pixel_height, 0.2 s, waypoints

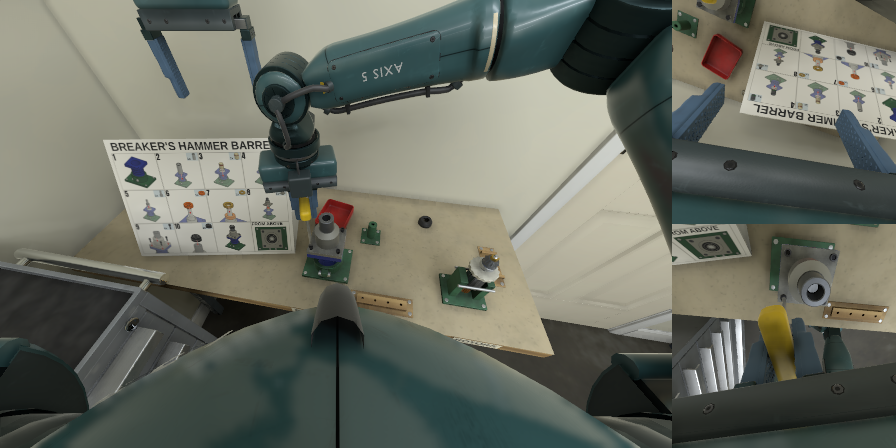R -56 312 293, 0 100 1, 99 -1 15, 17. L -182 138 393, 0 100 0, -100 0 0, 110. Base. Head 0 50. Camera 545, 0 77 64, 100 0 0

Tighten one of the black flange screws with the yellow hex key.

R305211233500444499483 L218087407 E500499
